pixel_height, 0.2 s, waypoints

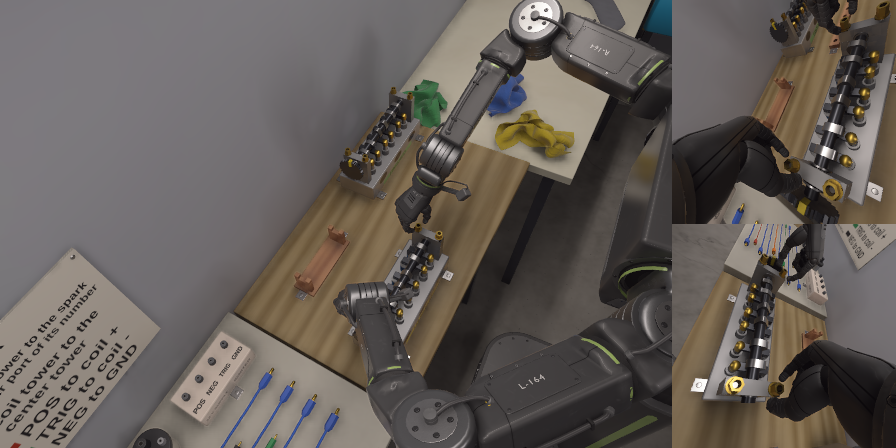R 94 949 613, 19 97 11, -85 23 -47, 14, tips 13 21 105, 13 57 105, 5 37 61, -8 34 55, -18 33 50. L -39 949 395, 10 98 -19, 45 -22 -86, 14, tips 13 -21 105, 13 -58 105, 5 -36 62, -9 -34 55, -18 -32 50. Base. Camera 1108, -8 83 55, 99 10 0

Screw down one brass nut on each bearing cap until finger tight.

R417224159499434500501t500500500i500499500m500500501r500500500l500500499 L362315158501435500501t501501500i499500500m500500500r500500500l501500500
